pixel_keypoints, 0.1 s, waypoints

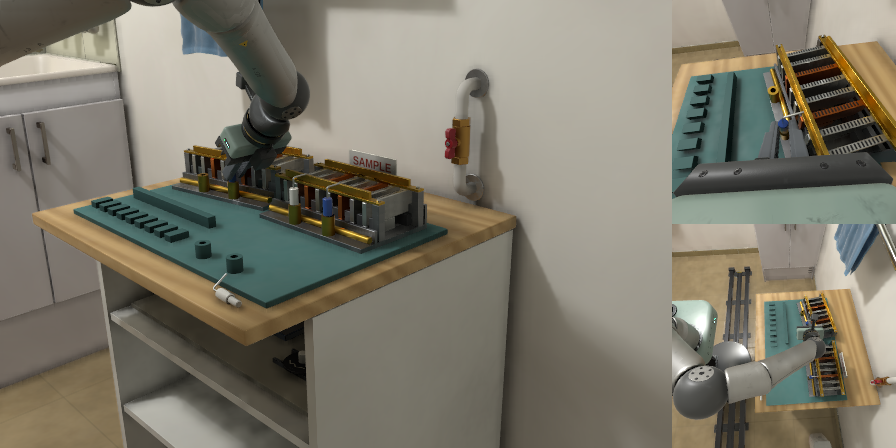R -176 -92 1257, -44 46 77, 76 -25 59, 13. Base. Camera 400, -2 -94 -34

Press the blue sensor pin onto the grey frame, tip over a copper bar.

R423360499393420502403417496 B500499500
